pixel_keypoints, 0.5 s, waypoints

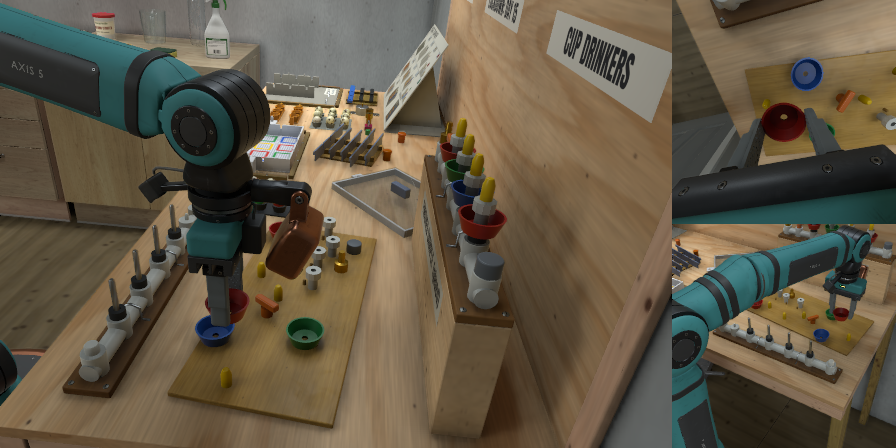R -130 90 614, -6 87 48, 8 -48 87, 51. Camera 496, 6 -87 -48

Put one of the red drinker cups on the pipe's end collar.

R258416533261572535286529526
